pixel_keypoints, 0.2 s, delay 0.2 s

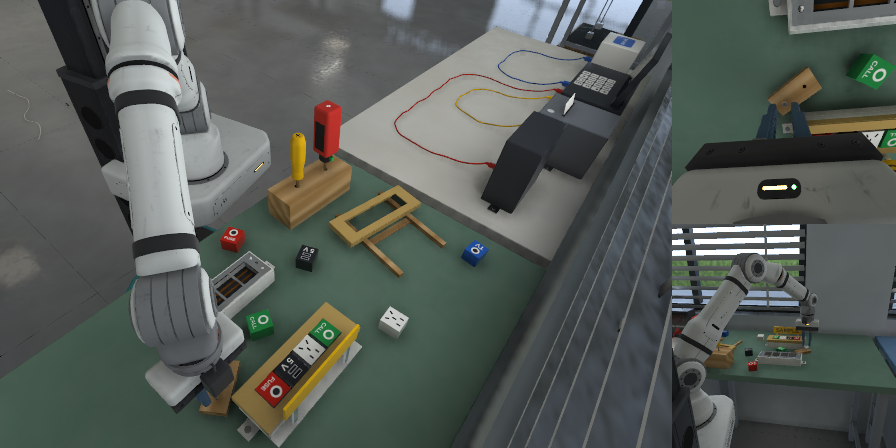R -175 233 562, -6 68 73, 62 -54 56, 20. Camera 631, 7 -69 -72

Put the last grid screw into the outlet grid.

R364697533
